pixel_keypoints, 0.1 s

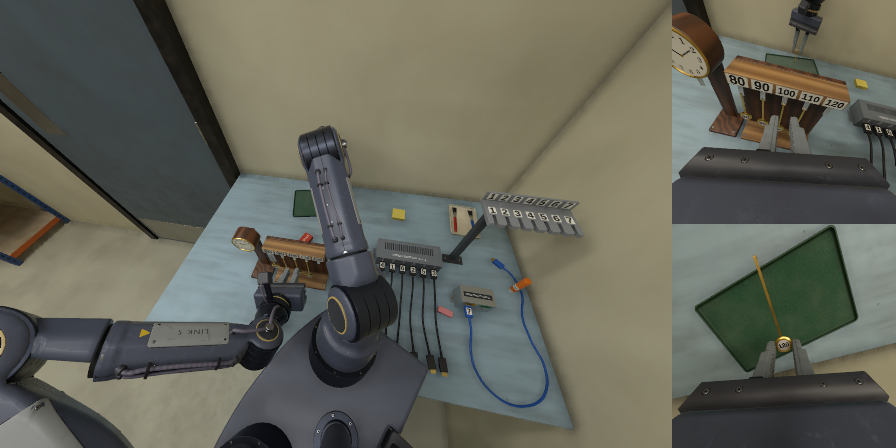R -47 -165 959, -6 60 80, -94 -31 15, 23. L -122 136 619, 8 -37 92, 100 -1 -9, 16. Base. Head -53 53. Camera 741, 0 -60 -80

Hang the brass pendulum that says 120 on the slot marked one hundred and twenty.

R481404449481442453476439450 L424615443445570459432573457 B500500500 E500500
